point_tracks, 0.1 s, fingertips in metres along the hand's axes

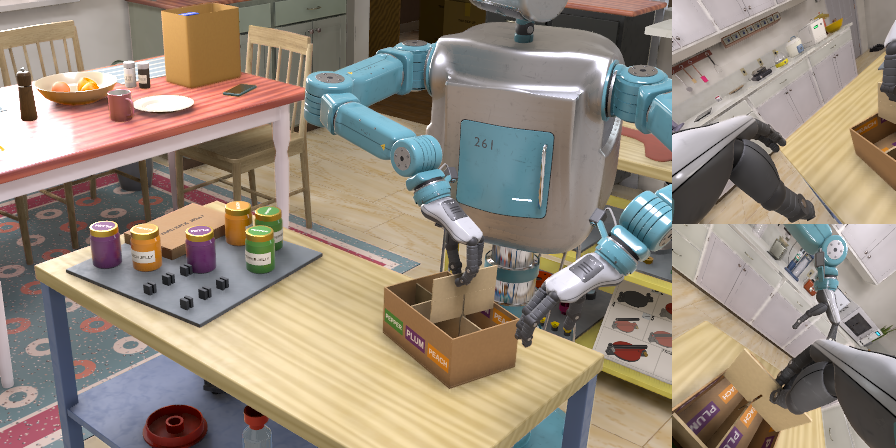R 215 90 1514, 2 94 35, 59 27 -76, 0, tips 16 40 124, 21 54 125, 5 52 124. L 321 159 1344, -23 82 52, 83 -12 54, 84, tips 15 3 124, 21 -96 125, 4 -96 125. Base. Camera 854, 1 -92 -40
0: (462.6, 209.8, 1.472)
1: (456.2, 273.9, 1.522)
2: (464.3, 277.6, 1.507)
3 thumb: (0.016, 0.040, 0.124)
4 index: (0.021, 0.054, 0.125)
5 middle: (0.005, 0.052, 0.124)
10: (575.3, 264.6, 1.282)
11: (569.4, 321.4, 1.373)
12: (521.6, 333.6, 1.316)
13 thumb: (0.015, 0.003, 0.124)
14 index: (0.021, -0.096, 0.125)
15 middle: (0.004, -0.096, 0.125)
base: (0.000, 0.000, 0.000)

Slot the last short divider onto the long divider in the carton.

0: (461.1, 212.8, 1.473)
1: (454.9, 276.7, 1.523)
2: (463.1, 280.5, 1.508)
3 thumb: (0.017, 0.048, 0.122)
4 index: (0.020, 0.048, 0.123)
5 middle: (0.005, 0.049, 0.123)
10: (575.4, 264.6, 1.281)
11: (569.4, 321.2, 1.373)
12: (521.9, 333.5, 1.316)
15 middle: (0.005, -0.096, 0.125)
